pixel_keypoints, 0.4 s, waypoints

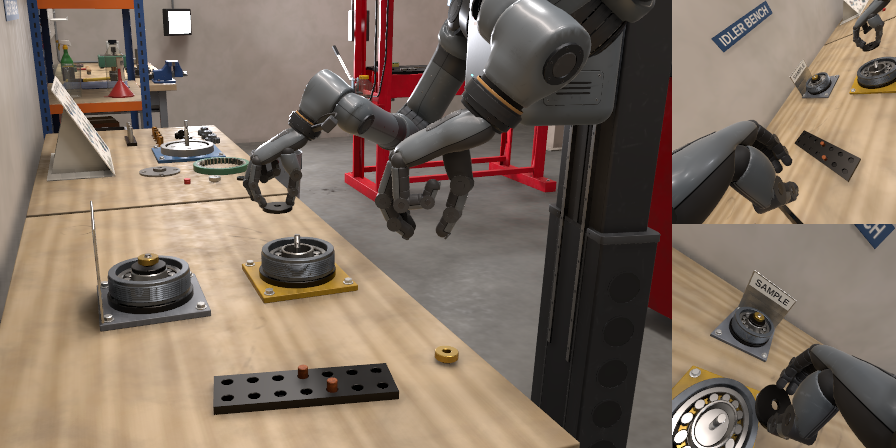R -118 -48 1298, -1 95 30, -100 2 -8, 36, tips 15 16 124, 25 67 124, 6 70 124, -14 43 56. L 99 -1 762, -1 95 31, 98 7 -19, 22, tips 17 -27 123, 25 -66 125, 6 -66 125, -13 -40 66. Camera 492, 0 -95 -30

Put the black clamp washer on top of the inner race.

R453385473465480473443481474t505536489i499483494m500483493r500500500 L593337500605500501571496499t500500500i500500500m500500500r500500500
